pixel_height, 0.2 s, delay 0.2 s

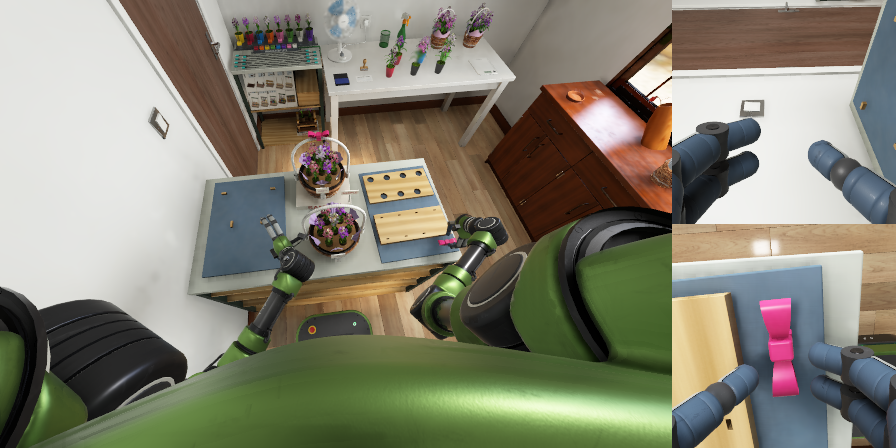R 488 878 373, 0 100 1, 16 1 -99, 31, tips 0 -25 145, 12 24 146, -12 24 147. L -241 707 359, -56 4 83, -7 99 -9, 30, tips 0 24 146, 12 -23 147, -12 -23 147. Base. Camera 963, 0 89 45, 100 0 0

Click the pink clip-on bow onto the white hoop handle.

R449239066500499500501t500500500i500500500m500500500 L267222256500500500499t500500500i500500500m500500500 B500500500
